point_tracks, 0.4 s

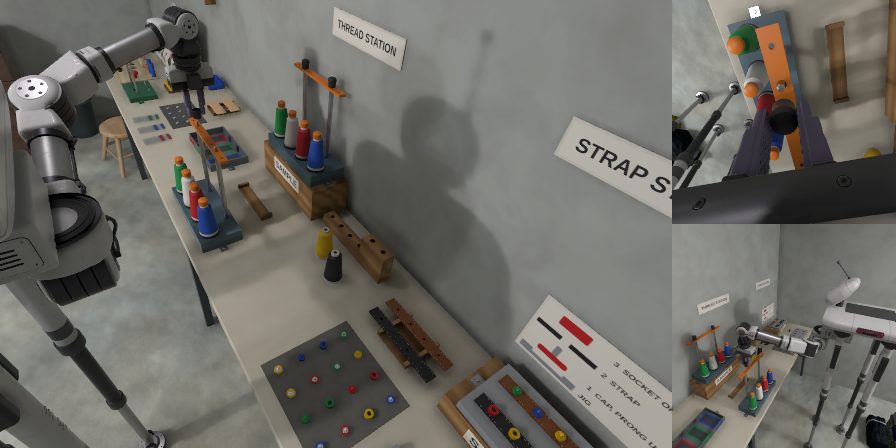R -394 -320 1059, -8 74 66, 84 -31 45, 23. Base. Camera 830, 8 -74 -67
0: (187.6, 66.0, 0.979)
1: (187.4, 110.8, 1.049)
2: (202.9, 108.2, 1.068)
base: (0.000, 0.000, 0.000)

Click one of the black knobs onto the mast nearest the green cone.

0: (187.8, 72.1, 1.001)
1: (191.8, 114.8, 1.077)
2: (198.8, 113.6, 1.086)
